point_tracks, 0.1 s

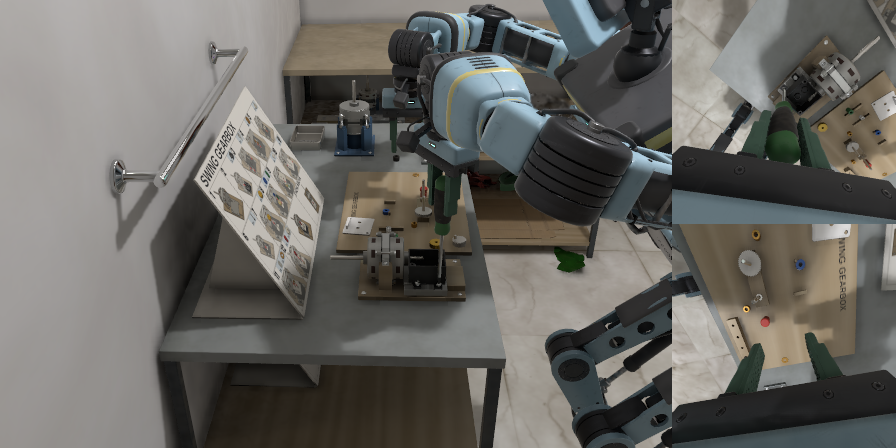R 154 -165 1436, 3 86 51, -100 -1 8, 52. L 171 -34 1091, 4 86 51, -46 -44 78, 33. Base. Camera 721, -3 -86 -51
0: (409.2, 90.6, 1.375)
1: (425.0, 145.0, 1.433)
2: (391.0, 145.0, 1.439)
10: (445.1, 132.2, 1.030)
11: (432.5, 194.9, 1.111)
12: (451.4, 208.4, 1.071)
base: (0.000, 0.000, 0.000)

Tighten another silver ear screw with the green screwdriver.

0: (409.1, 90.5, 1.375)
1: (425.0, 144.9, 1.433)
2: (390.9, 145.0, 1.439)
10: (444.5, 133.2, 1.032)
11: (441.0, 199.7, 1.101)
12: (442.3, 205.6, 1.083)
